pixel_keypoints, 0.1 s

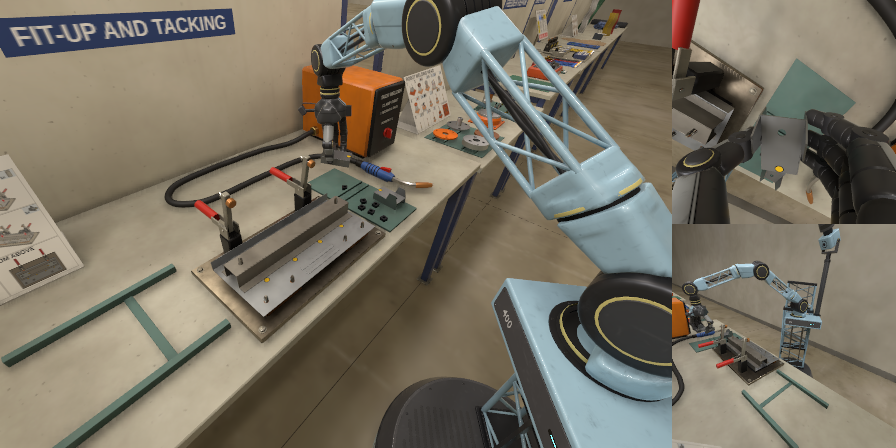R -12 -241 1033, 3 83 55, 17 -55 82, 53, tips 0 -41 176, 30 36 179, 0 35 178, -30 34 178. Base. Camera 1433, 5 -77 -64

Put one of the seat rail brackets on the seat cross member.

R500322441496385451503376439t500517496i500489498m500489498r500489498 B500500500
